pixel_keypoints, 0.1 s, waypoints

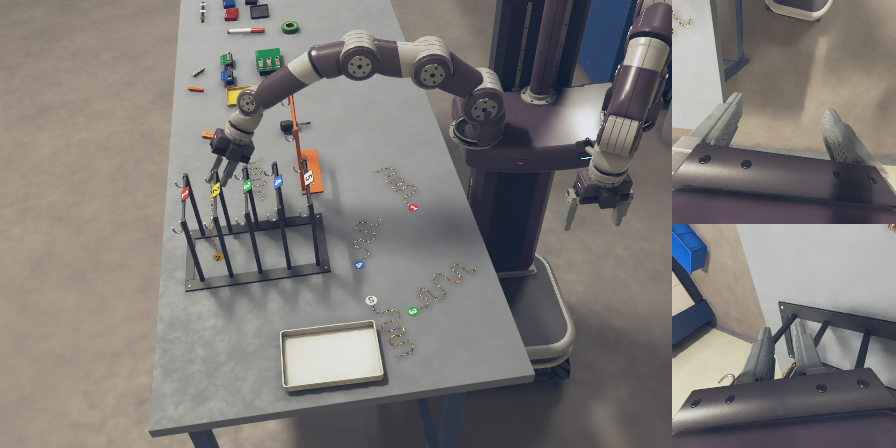R -297 -113 1628, -46 79 41, 85 25 47, 26. L 531 -8 1357, 6 69 72, 100 -9 0, 94. Base. Camera 1214, -6 -69 -72

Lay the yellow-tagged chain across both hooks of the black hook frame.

R400359497373415497390423497 L766430500779490500725497500 B500500500
